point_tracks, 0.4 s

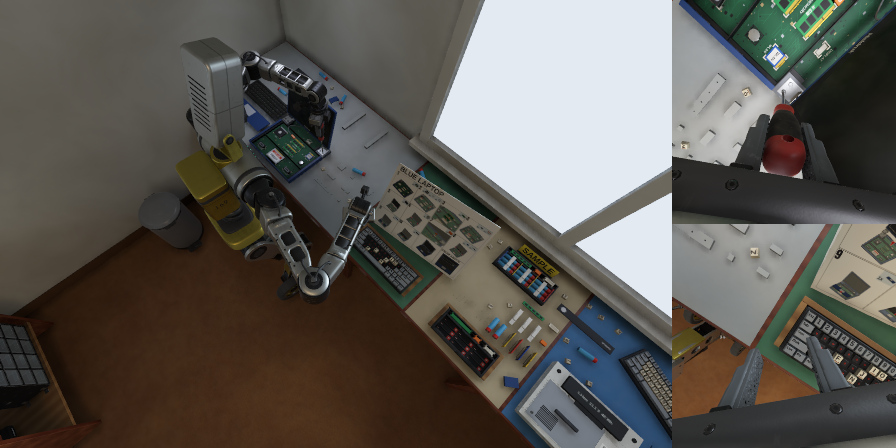R 81 -16 1207, 3 16 99, 100 3 -4, 48. L -68 -406 1373, 1 40 92, 29 -88 38, 32. Base. Camera 1268, -2 -41 -91
0: (357.7, 212.8, 1.088)
1: (347.5, 218.6, 1.208)
2: (365.3, 219.2, 1.205)
10: (317.4, 108.9, 1.263)
11: (321.1, 124.7, 1.383)
12: (317.3, 133.8, 1.363)
base: (0.000, 0.000, 0.000)

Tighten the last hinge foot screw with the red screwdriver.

0: (357.7, 212.7, 1.088)
1: (347.5, 218.6, 1.208)
2: (365.4, 219.2, 1.206)
10: (317.4, 107.5, 1.257)
11: (318.8, 123.6, 1.377)
12: (319.5, 132.6, 1.357)
